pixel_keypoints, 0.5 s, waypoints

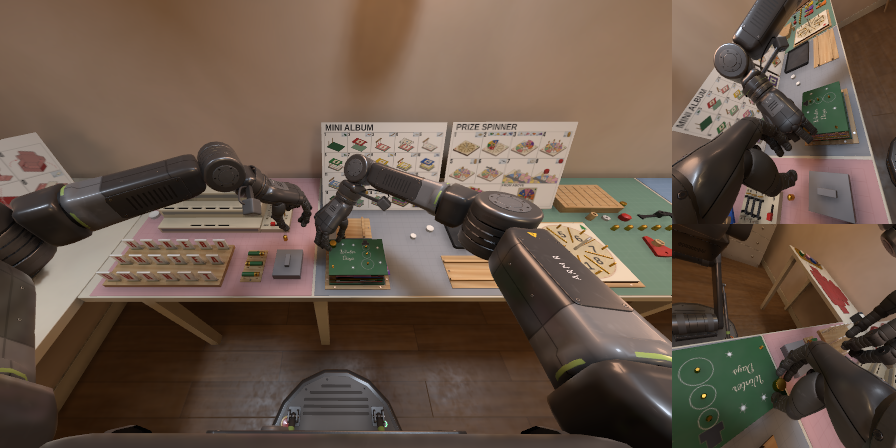R -8 53 652, 0 66 75, -79 46 -40, 24, tips 15 28 124, 24 66 125, 6 66 125, -10 41 66, -21 39 59. L -107 -1 572, 0 67 74, -87 37 -33, 28, tips 15 -25 125, 24 -68 125, 6 -68 126, -10 -40 66, -21 -39 59. Base. Head 0 47. Camera 601, 0 -66 -75

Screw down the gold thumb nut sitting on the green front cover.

R496483498498515510493536486t500500500i500499500m500500500r500500500l500500500 L449442499450502502464494497t500500500i500500500m500500500r500500500l500500500 B500500500
